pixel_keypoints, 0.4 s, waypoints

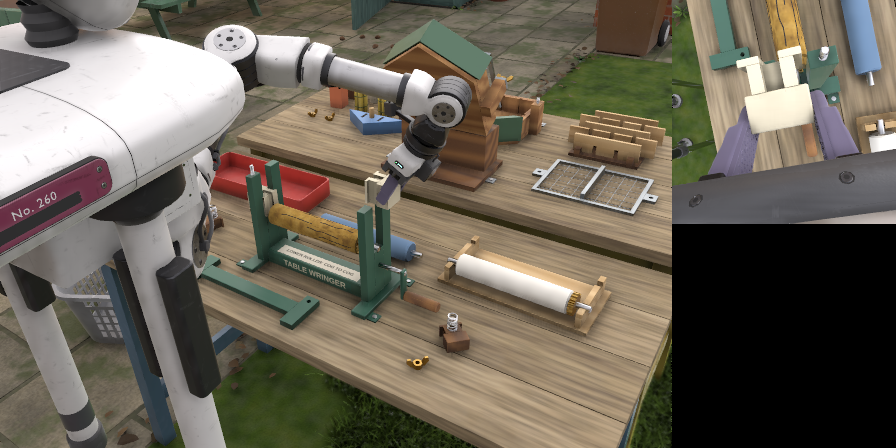R 101 -61 1180, -35 60 72, 59 -46 66, 43. Base. Camera 1636, -6 -84 -53

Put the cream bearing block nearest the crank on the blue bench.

R598464470560536475575516470 B500500500
